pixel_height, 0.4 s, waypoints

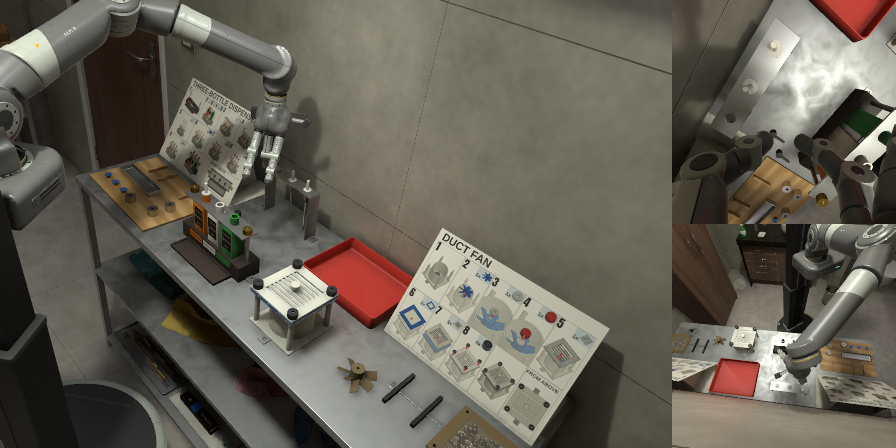R -92 742 1333, -1 100 -2, -21 -3 -98, 24, tips 0 -25 176, 30 123 159, 0 22 178, -30 125 157. Base. Camera 978, 7 57 82, 99 -13 0

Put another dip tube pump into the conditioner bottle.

R294159228503502499499t500499500i500503498m500500500r500500500 B500500500
